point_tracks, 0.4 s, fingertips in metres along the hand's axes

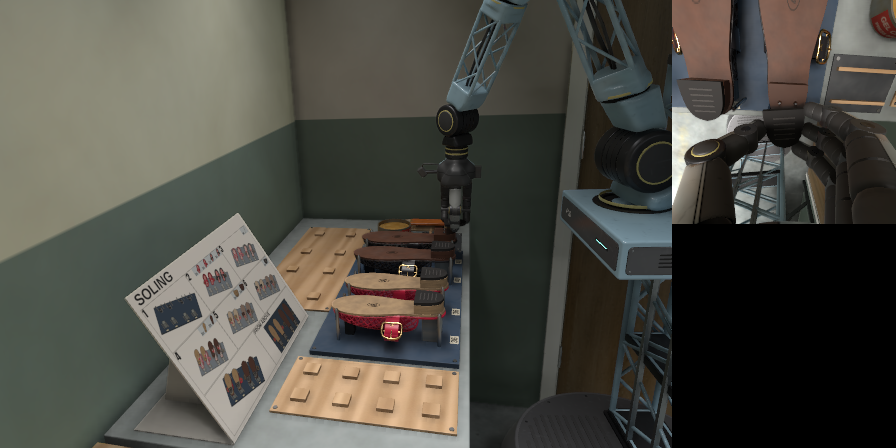R 332 -14 1397, 6 93 36, 24 -36 90, 45, tips 0 -35 175, 30 33 178, 0 34 178, -30 23 176. Camera 604, -6 -94 -33
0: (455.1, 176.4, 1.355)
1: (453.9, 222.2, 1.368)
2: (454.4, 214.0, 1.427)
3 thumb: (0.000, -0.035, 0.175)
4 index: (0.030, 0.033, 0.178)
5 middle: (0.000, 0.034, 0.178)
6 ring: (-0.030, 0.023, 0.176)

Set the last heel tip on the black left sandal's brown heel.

0: (456.0, 178.4, 1.361)
1: (455.0, 223.0, 1.382)
2: (455.3, 216.5, 1.428)
3 thumb: (0.000, -0.018, 0.171)
4 index: (0.030, 0.023, 0.175)
5 middle: (0.000, 0.021, 0.175)
6 ring: (-0.030, 0.020, 0.175)
